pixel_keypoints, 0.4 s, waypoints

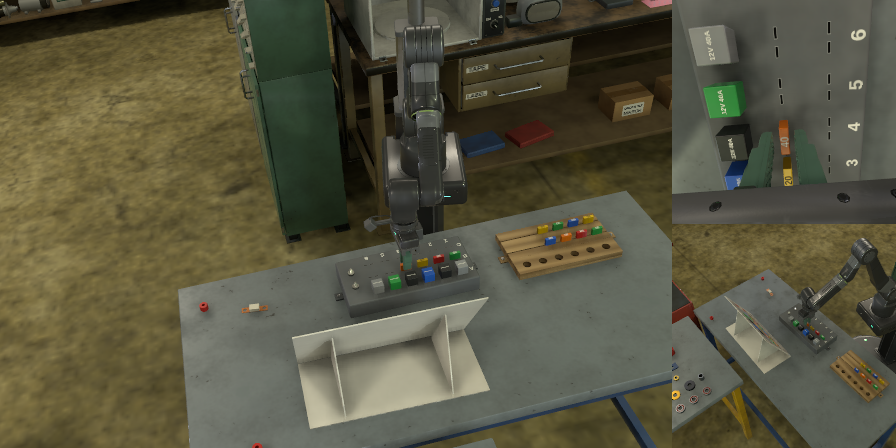R 182 98 1924, 9 76 64, -22 -61 76, 20. Base. Camera 1406, -9 -76 -64

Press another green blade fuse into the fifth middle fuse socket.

R589474493 B500500500
